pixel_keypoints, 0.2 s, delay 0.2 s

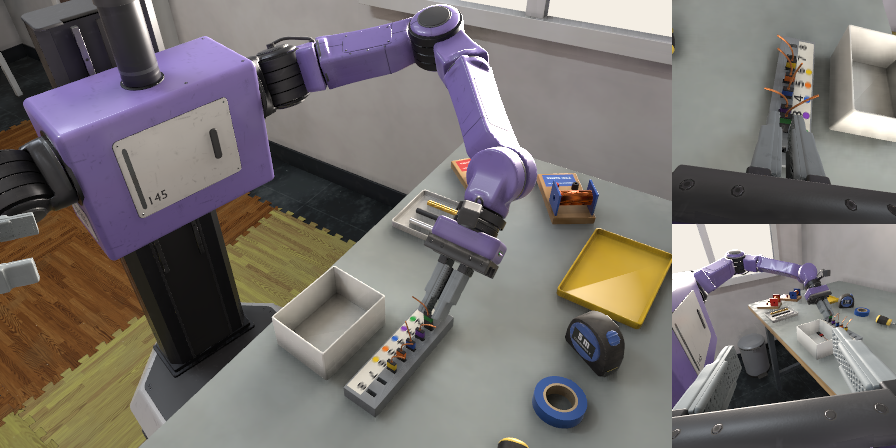R -363 27 650, 91 -22 35, 41 49 -76, 94. L 137 118 775, -45 89 0, -76 -38 53, 11. Camera 1452, -7 -76 -65

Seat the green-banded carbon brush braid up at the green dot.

R105572500191497500190574500 L635513504588621503604635506
